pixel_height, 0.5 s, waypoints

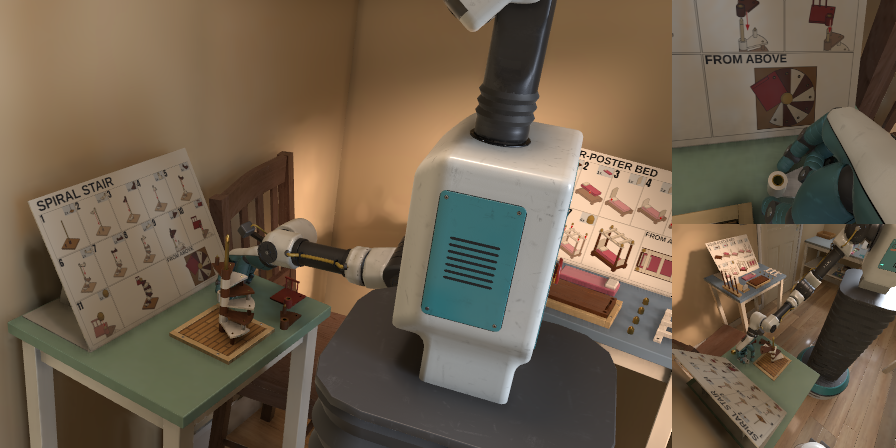R -155 853 1437, -42 88 -24, -49 1 87, 14, tips 15 27 124, 15 68 125, 6 44 74, -10 40 66, -22 39 59. Base. Camera 872, 4 42 91, 99 -10 0

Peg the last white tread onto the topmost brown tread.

R222291019500500500490t500506500i501491500m500500500r500500500l501500500 B500500500
